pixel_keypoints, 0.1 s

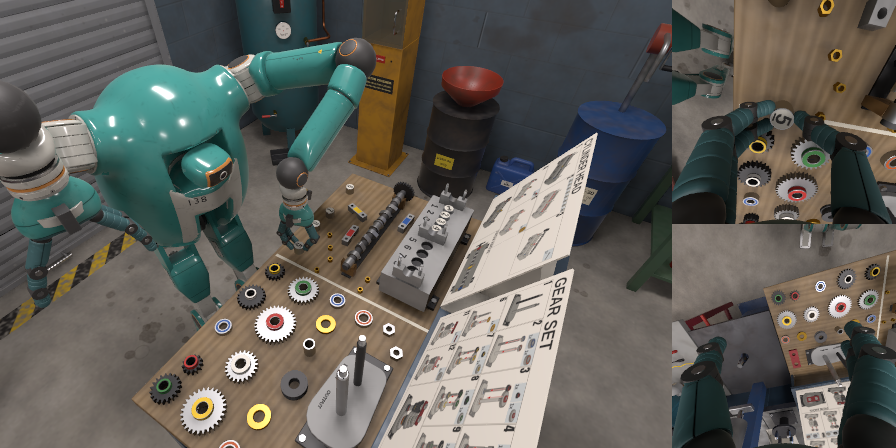R -341 60 543, 0 72 70, 69 -51 52, 126, tips 0 -75 146, 12 74 147, -12 74 147. L -98 54 1018, 0 71 70, 92 27 -28, 20, tips 0 19 145, 12 -17 146, -12 -19 147. Base. Camera 1629, 1 -72 -70

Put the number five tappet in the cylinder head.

R221467501208608501311521501 L481474484487525488479522484t500493498i500505498m500507498 B500500500
